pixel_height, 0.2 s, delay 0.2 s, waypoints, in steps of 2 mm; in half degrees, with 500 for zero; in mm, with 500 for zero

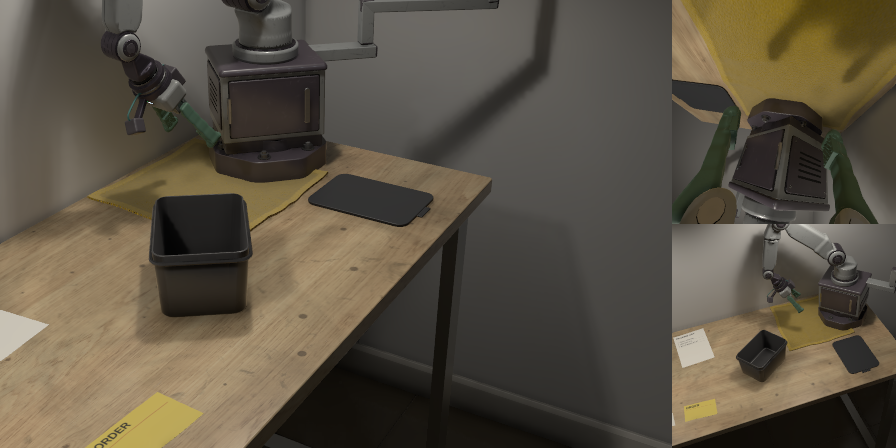R -244 591 1468, 40 82 42, -75 3 66, 100. Camera 1585, 1 47 89, 100 -2 0

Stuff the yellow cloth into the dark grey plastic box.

R205155464509518495500
